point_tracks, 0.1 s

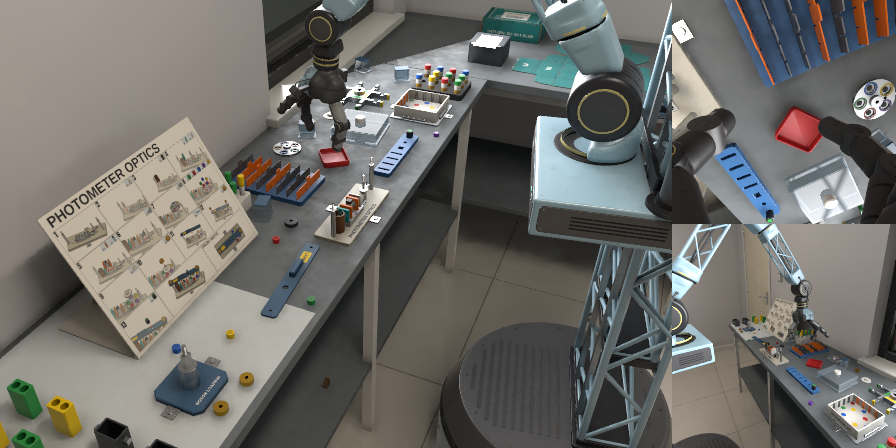R -35 -226 1639, -7 78 63, -64 -52 57, 80, tips 0 -60 176, 30 125 157, 0 44 174, -30 124 157. Base. Camera 888, -1 -82 -58
0: (323.3, 86.7, 1.564)
1: (333.6, 140.0, 1.610)
2: (308.0, 122.2, 1.667)
3: (0.000, -0.060, 0.176)
4: (0.030, 0.125, 0.157)
5: (0.000, 0.044, 0.174)
6: (-0.030, 0.124, 0.157)
base: (0.000, 0.000, 0.000)

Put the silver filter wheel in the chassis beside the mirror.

0: (317.3, 83.7, 1.581)
1: (324.2, 135.1, 1.633)
2: (305.5, 119.5, 1.683)
3: (0.000, -0.051, 0.176)
5: (0.000, 0.033, 0.161)
base: (0.000, 0.000, -0.001)
